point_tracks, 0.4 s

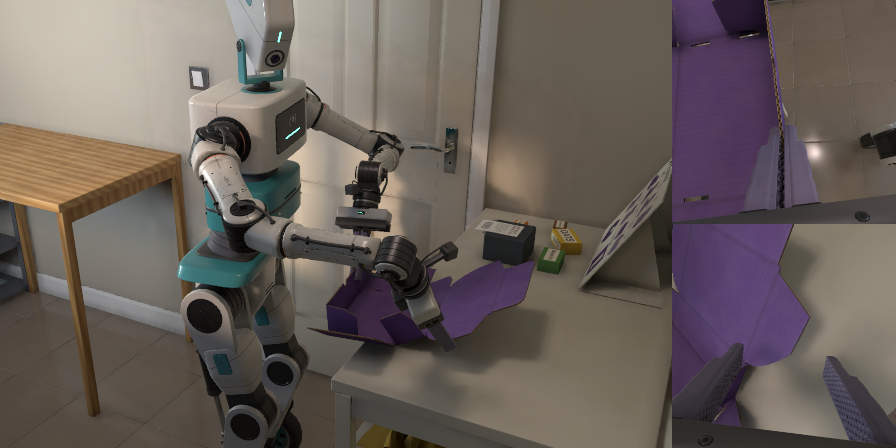R 203 196 1419, 40 54 74, 23 72 -65, 84. L 47 126 1763, -14 97 -19, -93 -7 36, 3. Base. Camera 1694, 0 -92 -39
0: (420.5, 295.1, 1.330)
1: (431.2, 302.5, 1.453)
2: (448.6, 346.3, 1.385)
10: (361.5, 226.7, 1.786)
11: (350.2, 274.6, 1.767)
12: (359.0, 275.5, 1.759)
base: (0.000, 0.000, 0.000)

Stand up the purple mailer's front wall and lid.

0: (433.3, 302.9, 1.374)
1: (441.2, 309.7, 1.498)
2: (460.6, 351.7, 1.430)
10: (361.6, 226.9, 1.785)
11: (350.7, 274.9, 1.768)
12: (358.5, 275.8, 1.760)
